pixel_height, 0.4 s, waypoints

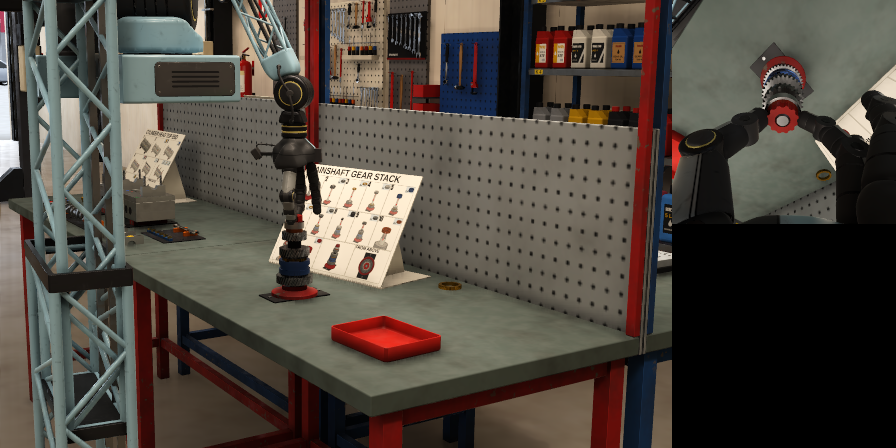R -95 345 2136, 0 100 0, 22 0 97, 30, tips 0 -30 175, 30 96 176, 0 24 177, -30 95 176. Camera 544, 0 17 99, 100 -1 0

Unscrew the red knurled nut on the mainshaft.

R293212199499419500485t500516495i500500500m500478492r500499500
